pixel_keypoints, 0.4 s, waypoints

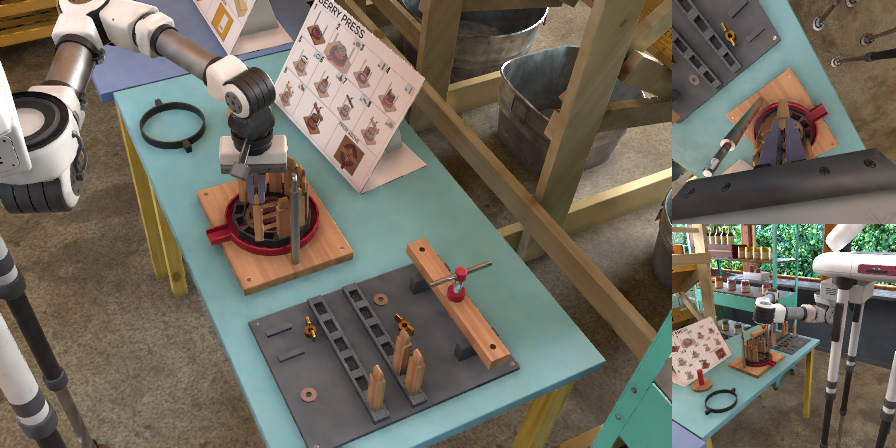R -142 -51 1336, -3 69 72, -100 3 -6, 6. Base. Camera 1135, 3 -69 -73

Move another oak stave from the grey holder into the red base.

R396333565406408560395407562
